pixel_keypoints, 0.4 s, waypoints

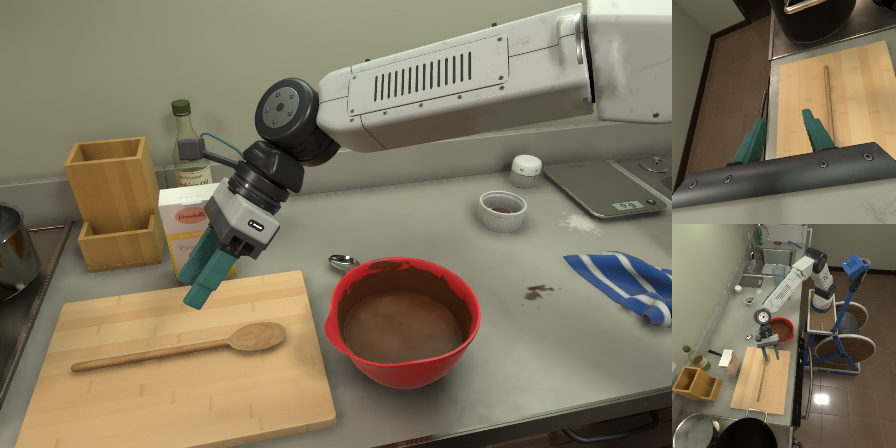R -166 70 573, -57 82 6, -39 -33 86, 51. Camera 578, -1 -82 -57

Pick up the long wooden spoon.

R337549590301675662306619641
